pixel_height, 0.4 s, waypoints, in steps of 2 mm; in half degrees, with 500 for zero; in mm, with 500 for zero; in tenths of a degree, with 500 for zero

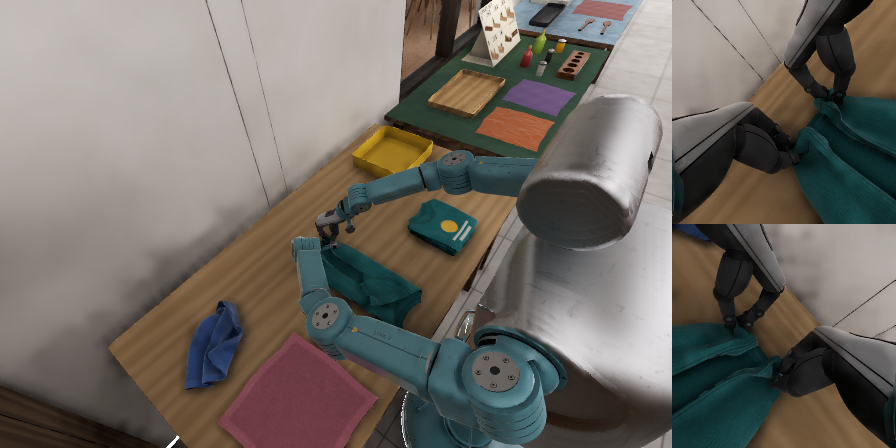R -90 901 727, -3 100 -9, -94 1 35, 0, tips 15 36 125, 20 51 126, 4 49 125. L -157 901 645, 8 100 5, 55 0 -84, 1, tips 17 -35 125, 22 -51 126, 5 -51 126. Base. Camera 1719, -5 75 66, 100 7 0

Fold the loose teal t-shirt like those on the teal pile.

R329236418500500500500t503531486i498479490m501492495 L308258417500500500499t502469486i497520490m499511494
